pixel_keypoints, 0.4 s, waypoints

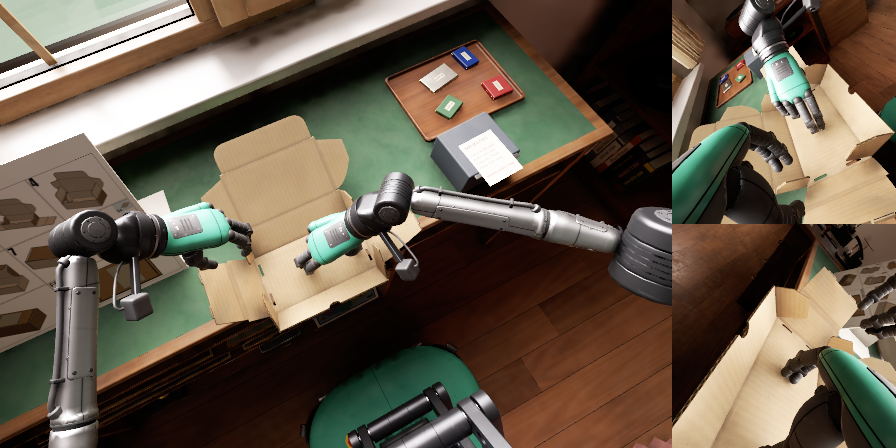R -8 65 705, -1 26 96, -93 35 -10, 80, tips 16 -2 124, 22 94 125, 6 93 125, -10 40 65, -21 40 58. L -182 53 613, 7 39 92, -86 48 -14, 40, tips 15 -19 124, 23 -75 126, 7 -74 125, -10 -40 66, -21 -39 59. Base. Camera 1476, -5 -36 -93

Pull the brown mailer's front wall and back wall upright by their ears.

R497531516519538513475565513t500503501i501498501m500500500r500501500l500500499 L373487528385542524414519522t500500500i500500500m500500500r500500500l500500499 B500500500
